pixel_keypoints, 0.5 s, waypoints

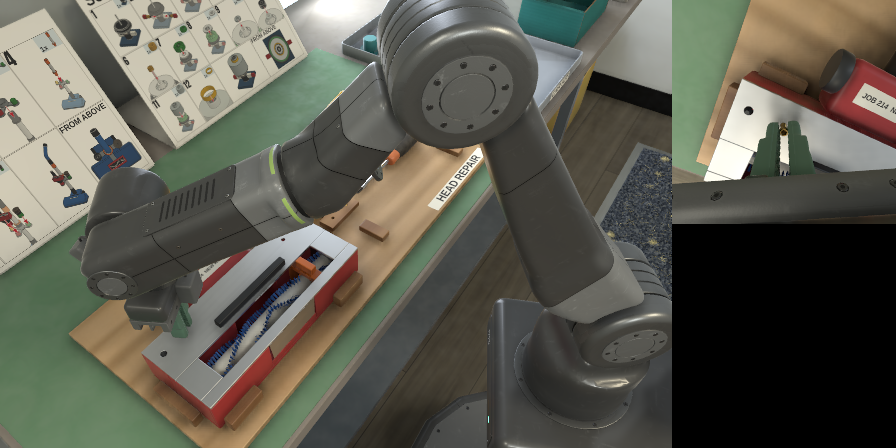R -212 137 747, 3 67 74, 11 -74 67, 8. Base. Camera 1600, -3 -67 -74

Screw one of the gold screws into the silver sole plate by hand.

R322568503344657506348638500 B500500500
